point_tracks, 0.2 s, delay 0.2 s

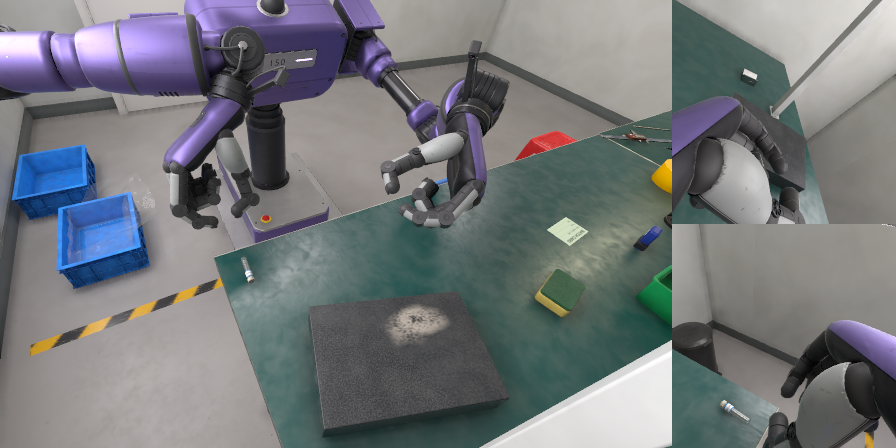R -231 -8 696, 19 89 42, -79 39 -47, 13, tips 29 54 195, 30 110 198, 11 76 130, -17 71 116, -37 68 104. L 107 -41 613, -90 44 -6, -42 -81 40, 11, tips 30 -56 196, 30 -109 198, 11 -76 130, -17 -70 116, -37 -68 105. Camera 590, 9 -70 -71
0: (204.7, 164.6, 0.645)
1: (232.4, 216.4, 0.703)
2: (217.7, 222.4, 0.688)
3: (0.029, 0.054, 0.195)
4: (0.030, 0.110, 0.198)
5: (0.011, 0.076, 0.130)
6: (-0.017, 0.071, 0.116)
7: (-0.037, 0.068, 0.104)
10: (449.6, 173.1, 0.620)
11: (388.8, 194.3, 0.619)
12: (397.0, 207.3, 0.607)
13: (0.030, -0.056, 0.196)
14: (0.030, -0.109, 0.198)
15: (0.011, -0.076, 0.130)
16: (-0.017, -0.070, 0.116)
17: (-0.037, -0.068, 0.105)

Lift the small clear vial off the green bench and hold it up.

0: (223.8, 173.6, 0.654)
1: (246.6, 224.3, 0.715)
2: (232.0, 229.6, 0.701)
3: (0.029, 0.055, 0.195)
6: (-0.017, 0.070, 0.116)
7: (-0.037, 0.068, 0.105)
10: (445.2, 187.2, 0.597)
11: (382.6, 210.0, 0.593)
12: (391.4, 223.9, 0.580)
15: (0.010, -0.076, 0.130)
